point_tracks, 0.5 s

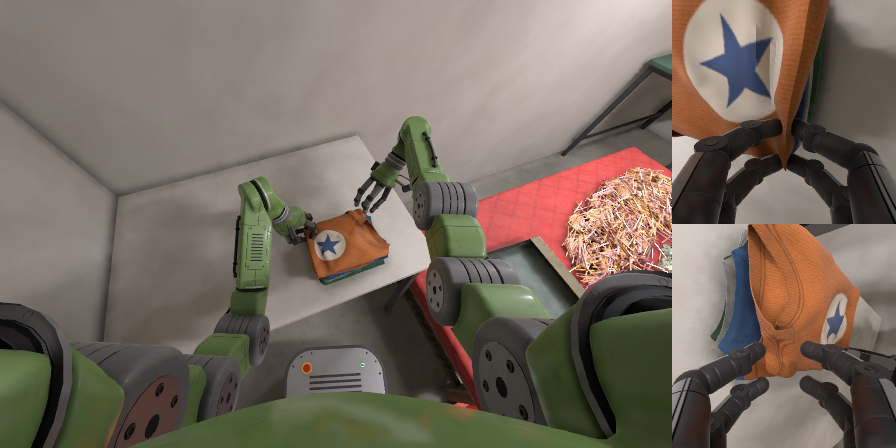R 94 -57 790, -50 77 39, -55 7 -83, 30, tips 18 -23 146, 18 23 147, -18 22 147, -18 -23 147. L -95 29 784, 34 37 86, -85 52 12, 2, tips 19 10 144, 18 -8 144, -18 -7 144, -18 9 144. Base. Head -3 58. Camera 770, 0 -53 -85
0: (385.8, 173.3, 0.742)
1: (367.7, 205.1, 0.810)
2: (360.6, 205.2, 0.769)
3: (0.018, -0.023, 0.146)
4: (0.018, 0.023, 0.147)
5: (-0.018, 0.022, 0.147)
6: (-0.018, -0.023, 0.147)
10: (285.9, 217.6, 0.680)
11: (302.5, 233.9, 0.785)
12: (308.2, 230.3, 0.783)
13: (0.019, 0.010, 0.144)
14: (0.018, -0.008, 0.144)
15: (-0.018, -0.007, 0.144)
16: (-0.018, 0.009, 0.144)
base: (0.000, 0.000, 0.000)
head: (-0.051, 1.011)

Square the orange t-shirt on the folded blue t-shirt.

0: (381.2, 181.0, 0.757)
1: (363.9, 211.6, 0.825)
2: (356.7, 212.1, 0.783)
5: (-0.018, 0.023, 0.147)
10: (286.0, 217.6, 0.680)
11: (302.7, 233.7, 0.785)
12: (308.0, 230.5, 0.783)
13: (0.019, -0.008, 0.135)
14: (0.018, 0.018, 0.129)
15: (-0.018, 0.018, 0.129)
16: (-0.018, -0.017, 0.129)
